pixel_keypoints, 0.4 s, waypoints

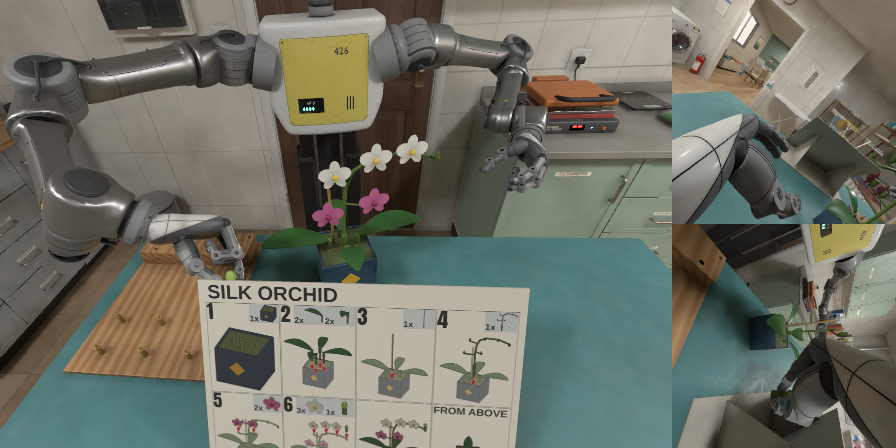R -168 92 544, 52 84 12, 67 -49 56, 2, tips 16 37 134, 18 60 135, 7 49 68, -11 47 60. L 358 -108 728, -86 50 -14, -43 -55 71, 61, tips 12 -12 134, 25 -90 135, 6 -89 135, -11 -44 71. Base. Camera 593, -5 -77 -63

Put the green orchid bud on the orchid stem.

R395438430440536450447526448t501513496i502488496m500499500r500499500 L704387499647412503678439496t500500500i500500500m500500500r500500500 B500500500
